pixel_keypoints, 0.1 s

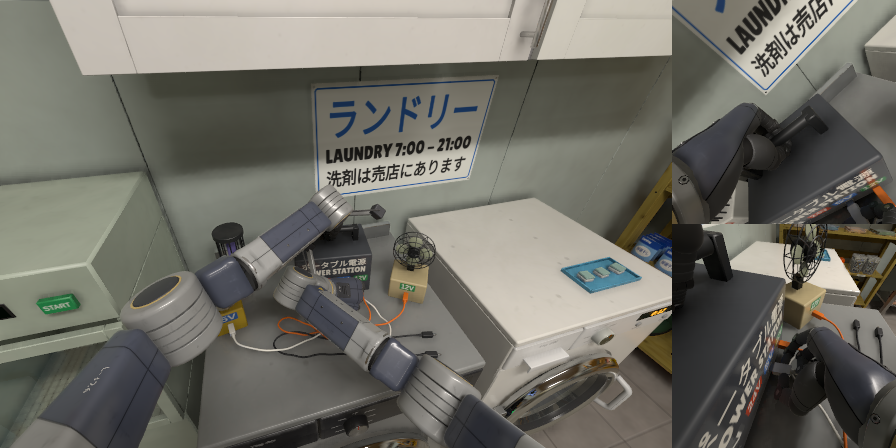R 23 184 774, -4 39 92, 100 -7 7, 4, tips 16 33 106, 20 59 109, 6 45 63, -10 43 55, -22 42 51. L -10 34 775, -3 70 71, 6 71 -70, 0, tips 14 -48 122, 19 -54 125, 4 -44 122, -12 -46 121, -27 -57 109. Base. Camera 1463, 0 -82 -57

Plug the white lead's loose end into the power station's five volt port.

R510586505503600505509599504t504517491i502481487m500500501r500500500l500500500 L498479516496533510495525510t505475486i500518492m501503498r501503499l500501499 B500500501
